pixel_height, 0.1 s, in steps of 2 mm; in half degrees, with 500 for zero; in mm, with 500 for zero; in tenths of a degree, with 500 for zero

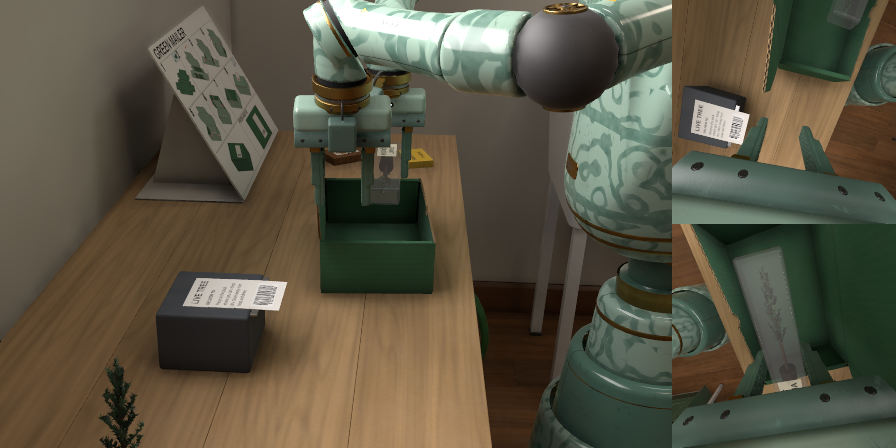R 77 470 1355, 0 100 1, -100 0 7, 45. L 10 405 1074, 1 99 14, 100 -1 -1, 45. Base. Camera 1391, 0 38 92, 100 0 0

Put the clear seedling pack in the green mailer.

R385184456499493500498 L342192493 B500500500
